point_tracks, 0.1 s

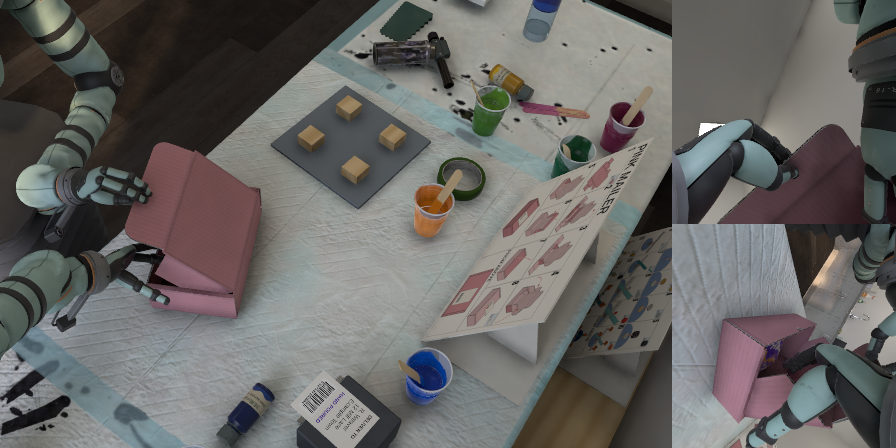R -274 86 1115, 85 35 38, -5 -68 73, 81, tips 13 -9 104, 18 84 106, 3 88 106. L -310 -41 1096, 94 33 8, -25 52 82, 0, tips 13 -33 104, 17 -42 105, 3 -42 105. Base. Camera 1089, 5 -57 -82
0: (93.5, 251.2, 1.069)
1: (162.6, 299.2, 1.078)
2: (170.4, 253.8, 1.152)
3: (0.013, -0.009, 0.104)
4: (0.018, 0.084, 0.106)
5: (0.003, 0.088, 0.106)
10: (68.3, 172.1, 1.087)
11: (141.1, 200.7, 1.105)
12: (141.4, 193.8, 1.088)
13: (0.013, -0.033, 0.104)
14: (0.017, -0.042, 0.105)
15: (0.003, -0.042, 0.105)
base: (0.000, 0.000, 0.000)

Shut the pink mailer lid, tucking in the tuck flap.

0: (90.7, 250.5, 1.068)
1: (159.9, 298.6, 1.077)
2: (167.9, 253.2, 1.151)
3: (0.013, -0.010, 0.104)
4: (0.018, 0.088, 0.105)
5: (0.003, 0.089, 0.105)
10: (68.6, 172.1, 1.087)
11: (141.4, 200.7, 1.105)
12: (141.6, 193.8, 1.088)
13: (0.018, -0.064, 0.085)
14: (0.016, -0.022, 0.093)
15: (0.004, -0.030, 0.098)
